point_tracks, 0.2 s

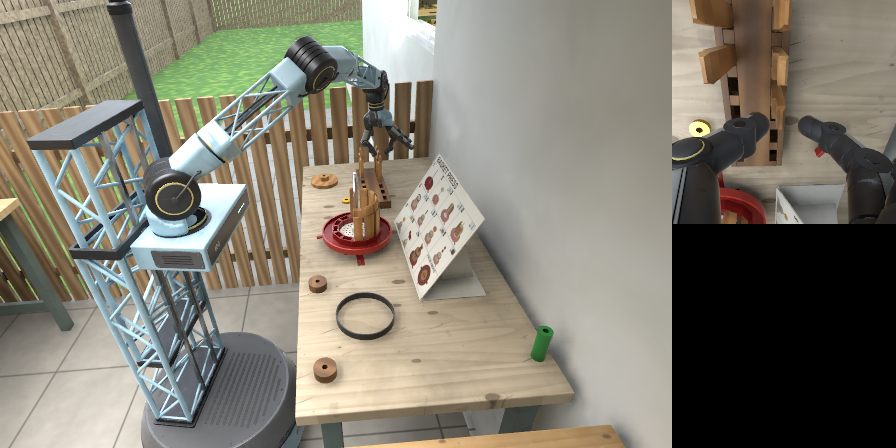R 182 -300 1659, 14 83 54, 99 -15 -3, 27, tips 0 -26 175, 30 124 157, 0 24 178, -30 122 159. Base. Camera 829, -6 -84 -54
0: (377.0, 121.6, 1.594)
1: (373.7, 150.7, 1.660)
2: (385.2, 148.9, 1.658)
3: (0.000, -0.026, 0.175)
4: (0.030, 0.124, 0.157)
5: (0.000, 0.024, 0.178)
6: (-0.030, 0.122, 0.159)
base: (0.000, 0.000, 0.000)

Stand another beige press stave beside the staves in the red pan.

0: (377.0, 126.4, 1.604)
1: (374.6, 155.0, 1.670)
2: (384.3, 153.5, 1.668)
3: (0.000, -0.022, 0.175)
5: (0.000, 0.019, 0.178)
6: (-0.030, 0.125, 0.157)
